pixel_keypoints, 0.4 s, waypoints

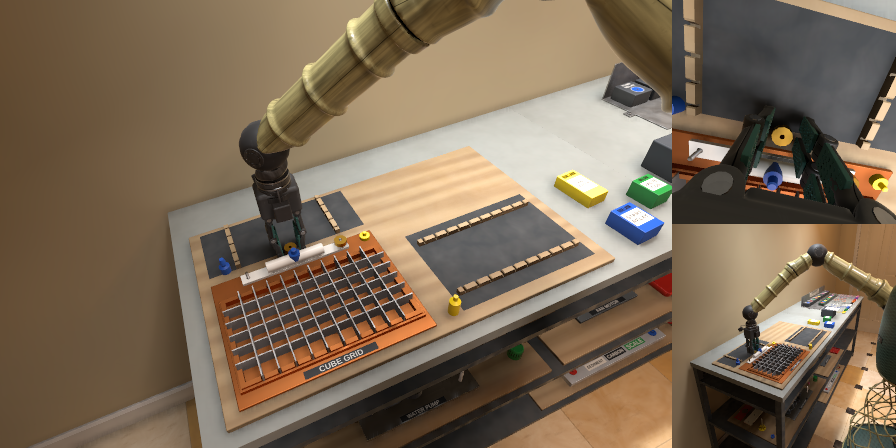R -101 34 849, 9 73 68, 95 -28 17, 35. Base. Camera 1490, -9 -73 -68

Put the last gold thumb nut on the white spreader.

R441458503447526506456522499 B500500500
